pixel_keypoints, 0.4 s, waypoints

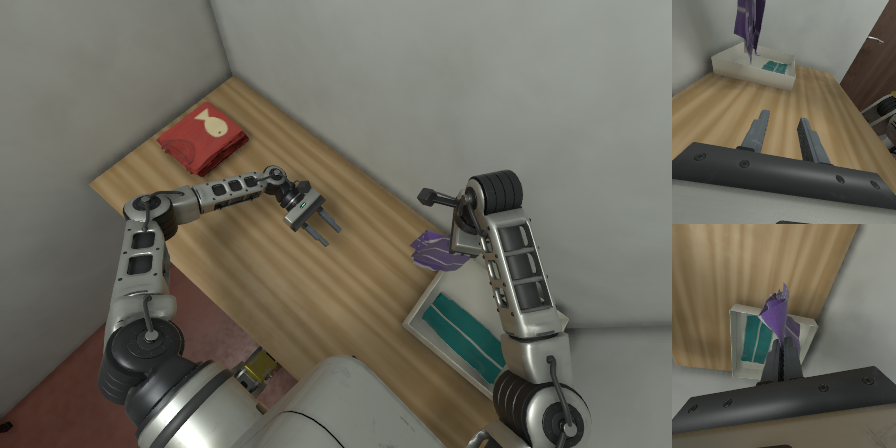R 245 35 628, 9 38 92, 23 -91 35, 3. L -14 30 801, 72 69 8, -64 70 -31, 40. Base. Camera 1653, 8 -34 -94

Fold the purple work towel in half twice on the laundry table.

R618479504599526500603508503 L471459490496520488513493492 B500500500
